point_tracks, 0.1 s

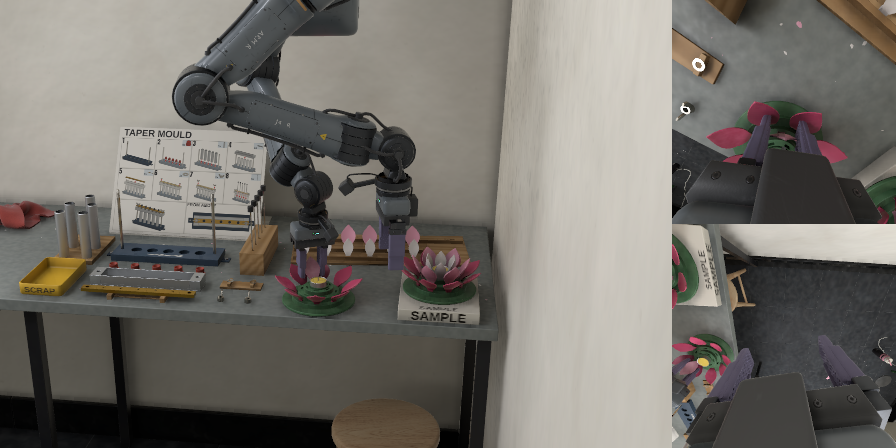R 106 56 1703, -1 93 36, 12 35 -93, 94. L -58 109 2090, -4 90 43, 95 -11 31, 37. Base. Camera 898, 1 -93 -36
0: (392.0, 192.8, 1.660)
1: (384.9, 240.8, 1.755)
2: (395.4, 263.6, 1.650)
10: (311.7, 223.3, 2.039)
11: (321.8, 267.8, 2.099)
12: (298.7, 270.7, 2.081)
base: (0.000, 0.000, 0.000)

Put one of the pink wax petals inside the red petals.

0: (391.8, 192.8, 1.660)
1: (384.7, 240.9, 1.755)
2: (395.1, 263.7, 1.650)
10: (311.2, 223.5, 2.040)
11: (324.4, 267.8, 2.102)
12: (295.2, 271.4, 2.079)
